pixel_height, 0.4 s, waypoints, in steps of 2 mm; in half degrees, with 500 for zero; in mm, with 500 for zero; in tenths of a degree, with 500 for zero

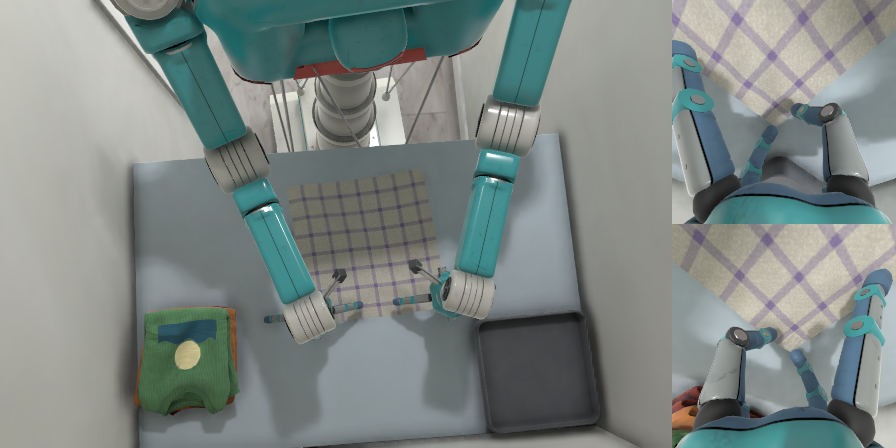R -44 1105 -33, -1 100 1, 16 1 -99, 26, tips 0 -19 123, 92 0 112, 0 20 123, -92 0 112. L 216 1103 2, 1 100 0, -15 0 99, 26, tips 0 20 123, 96 0 109, 0 -19 123, -96 0 108. Base. Camera 1932, 0 99 13, 100 0 0

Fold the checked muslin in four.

R314311407500500500499t500500500i504500496m500500500r496500496 L440292407500500500501t500499500i500500501m500500500r500500500
